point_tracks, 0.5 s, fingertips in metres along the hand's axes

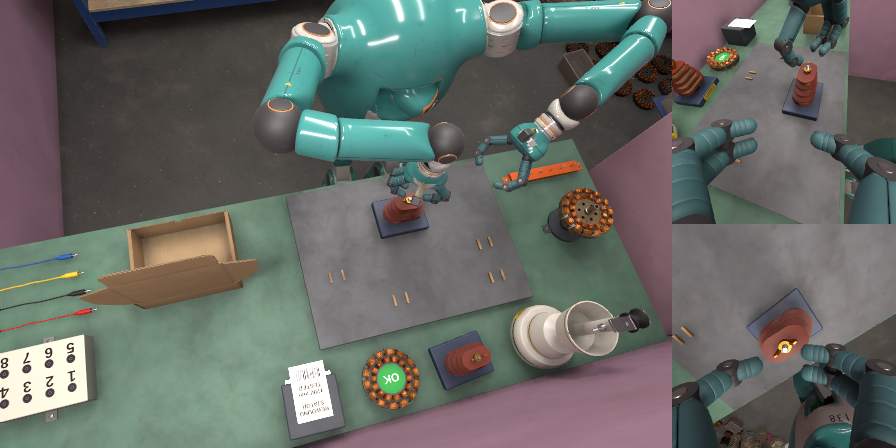R 180 -67 1001, -8 34 94, -94 -34 5, 36, tips 0 -29 129, 12 24 131, -12 24 131. L 352 -114 1000, -68 60 42, -48 -80 36, 53, tips 0 36 134, 12 -35 135, -12 -35 135. Base. Camera 1062, 8 -34 -94
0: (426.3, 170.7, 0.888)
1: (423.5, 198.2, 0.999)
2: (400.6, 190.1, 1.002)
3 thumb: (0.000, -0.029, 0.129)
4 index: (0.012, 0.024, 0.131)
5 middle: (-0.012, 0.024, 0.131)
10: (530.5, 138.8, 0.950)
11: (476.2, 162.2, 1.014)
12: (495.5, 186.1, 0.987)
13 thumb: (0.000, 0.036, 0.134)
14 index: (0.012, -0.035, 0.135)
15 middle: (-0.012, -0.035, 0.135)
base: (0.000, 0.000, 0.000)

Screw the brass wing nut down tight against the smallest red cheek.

0: (428.5, 173.3, 0.888)
1: (420.6, 193.7, 1.005)
2: (406.5, 198.8, 0.997)
3 thumb: (0.000, -0.019, 0.129)
4 index: (0.012, 0.015, 0.131)
5 middle: (-0.012, 0.015, 0.131)
10: (530.2, 139.0, 0.951)
11: (475.9, 162.3, 1.015)
12: (495.2, 186.3, 0.989)
